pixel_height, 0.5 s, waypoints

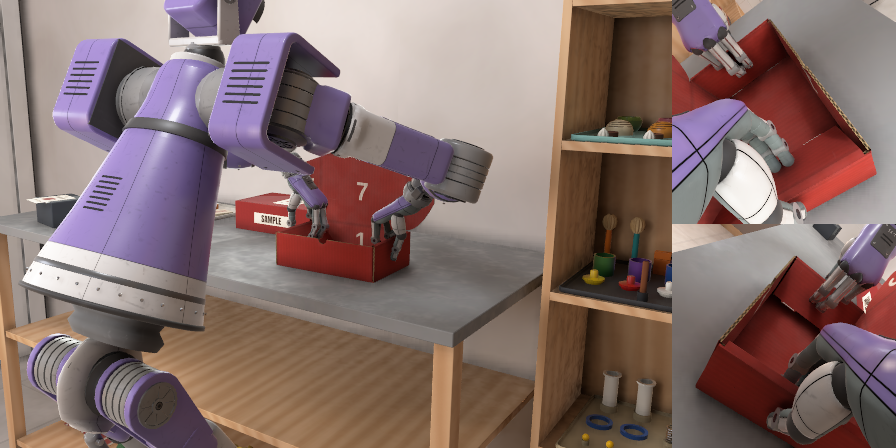R 119 387 1466, 2 100 2, -84 0 54, 4, tips 15 35 124, 22 53 123, 5 54 121, -11 43 54. L -77 369 1587, -18 98 10, -84 -21 49, 37, tips 15 -21 124, 23 -72 125, 6 -74 125, -10 -41 62. Base. Camera 433, 0 21 98, 100 -1 0

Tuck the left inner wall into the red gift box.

R387260030498500502496t504535483i499490496m500493497r500500503 L302234060506500510476t501481496i500508499m500512498r500500500 B500500500
